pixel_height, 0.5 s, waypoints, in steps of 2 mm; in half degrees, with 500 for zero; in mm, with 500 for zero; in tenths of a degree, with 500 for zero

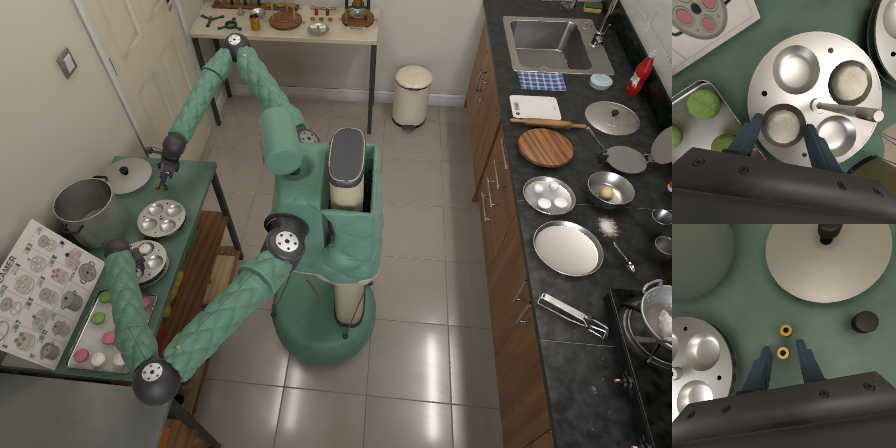R -767 1438 1326, -49 87 -8, -17 0 99, 34. L -768 1432 871, -17 96 21, 78 0 63, 58. Base. Camera 2274, -2 80 60, 100 2 0

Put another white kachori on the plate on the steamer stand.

R163184405 L124287435500500500500
